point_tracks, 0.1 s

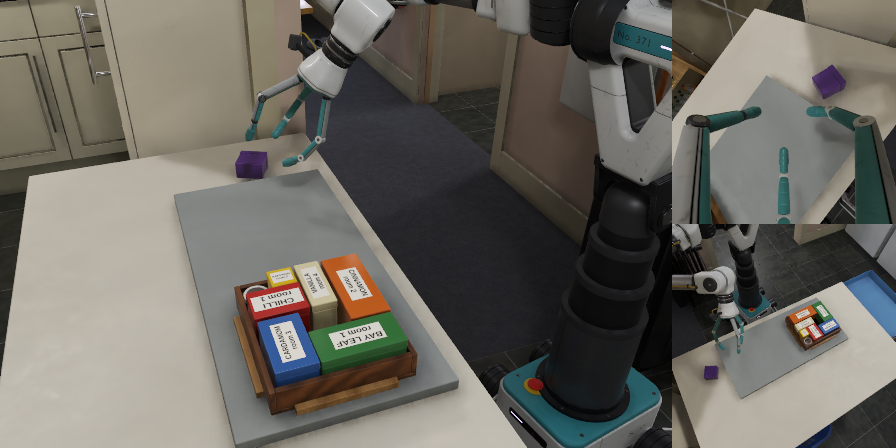R -120 -150 1158, -58 66 48, 75 22 62, 79, tips 0 -46 199, 39 23 199, -40 23 199. Base. Camera 645, -1 -83 -55
0: (306.8, 93.6, 1.101)
1: (248.5, 134.3, 1.127)
2: (291.8, 150.0, 1.189)
3: (0.000, -0.046, 0.199)
4: (0.039, 0.023, 0.199)
5: (-0.040, 0.023, 0.199)
base: (0.000, 0.000, 0.000)

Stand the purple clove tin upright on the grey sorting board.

0: (303.6, 81.4, 1.152)
1: (246.8, 118.7, 1.179)
2: (287.7, 134.1, 1.243)
